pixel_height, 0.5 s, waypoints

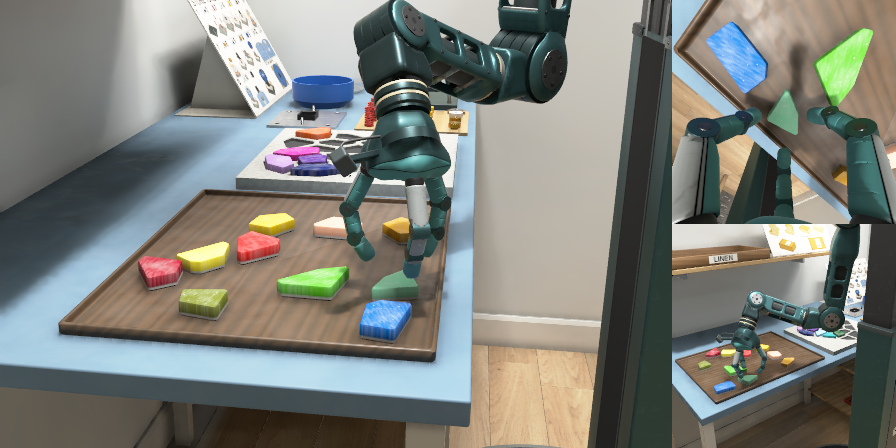R 75 338 900, 0 100 0, -20 0 98, 62, tips 0 -39 153, 34 20 153, -34 20 153. Base. Camera 395, 0 32 95, 100 0 0

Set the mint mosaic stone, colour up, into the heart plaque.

R400277025500500500479t500510500i491495500m510494500
